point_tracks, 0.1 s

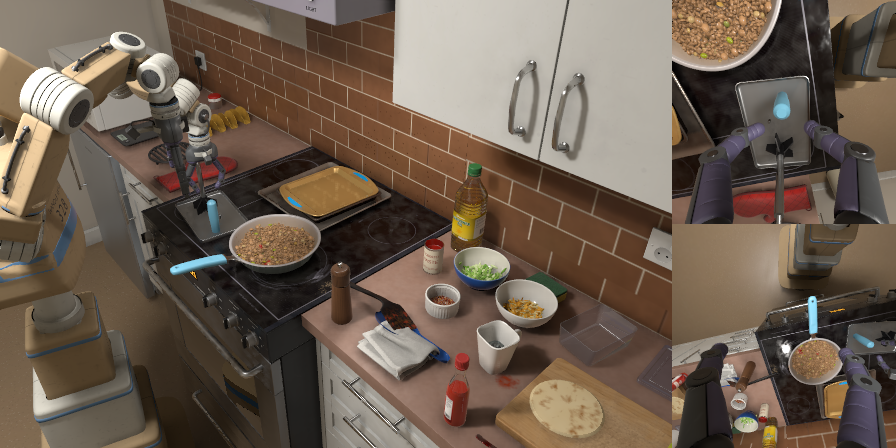R -352 -108 1295, 3 83 56, -41 -50 77, 126, tips 0 -74 146, 0 74 147. L -387 -112 1742, 2 83 56, -88 28 -38, 45, tips 0 31 146, 0 -30 146. Base. Camera 1946, -3 -83 -56
0: (167.8, 125.3, 1.229)
1: (184.5, 189.8, 1.240)
2: (171.6, 161.2, 1.351)
3: (0.000, -0.074, 0.146)
4: (0.000, 0.074, 0.147)
10: (200.4, 149.9, 1.676)
11: (195.8, 188.6, 1.730)
12: (216.8, 183.1, 1.755)
13: (0.000, 0.031, 0.146)
14: (0.000, -0.030, 0.146)
base: (0.000, 0.000, 0.000)

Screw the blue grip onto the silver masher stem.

10: (200.8, 151.6, 1.676)
11: (196.3, 190.5, 1.729)
12: (216.9, 184.5, 1.757)
13: (0.000, 0.032, 0.146)
14: (0.000, -0.031, 0.146)
